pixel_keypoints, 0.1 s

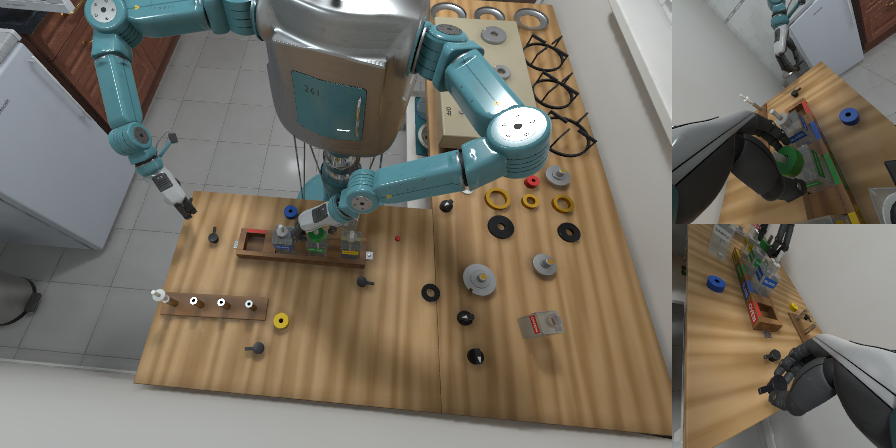R -419 -48 925, 0 43 90, 56 75 -35, 19, tips 14 31 124, 23 65 125, 6 64 125. L -48 22 829, 1 43 90, 98 -17 7, 55, tips 15 -12 124, 24 -82 126, 6 -81 125. Base. Camera 893, 1 -43 -90

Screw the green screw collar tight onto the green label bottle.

R332439500350469497353478503t502522492i499488497m500490496 L477480499495503505465521494t500501500i500500500m500500500 B500500500
